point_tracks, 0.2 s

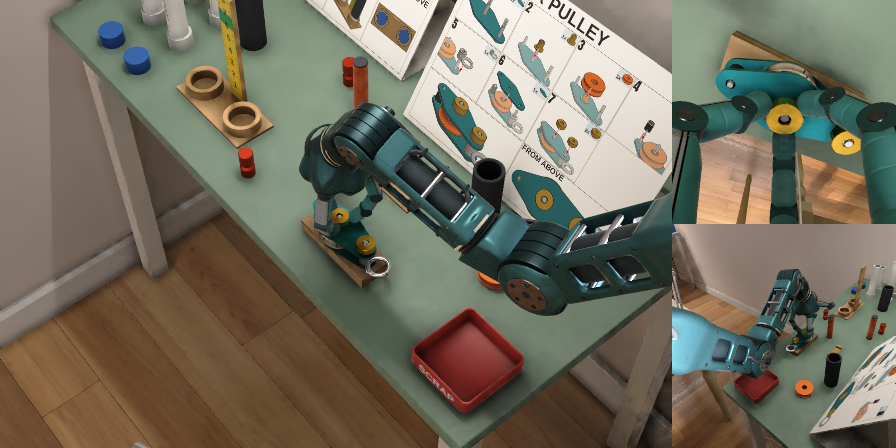R 5 -12 1576, 3 60 80, 57 64 -51, 22, tips 0 -19 151, 17 10 152, -17 10 152. Base. Camera 1316, -3 -60 -80
0: (335.8, 159.0, 1.480)
1: (329.7, 204.6, 1.586)
2: (347.0, 224.0, 1.565)
3: (0.000, -0.019, 0.151)
4: (0.017, 0.010, 0.152)
5: (-0.017, 0.010, 0.152)
base: (0.000, 0.000, 0.000)

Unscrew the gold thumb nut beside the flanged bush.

0: (335.3, 158.6, 1.481)
1: (332.0, 203.3, 1.588)
2: (344.6, 225.6, 1.563)
3: (0.000, -0.020, 0.151)
4: (0.018, 0.011, 0.152)
5: (-0.018, 0.010, 0.152)
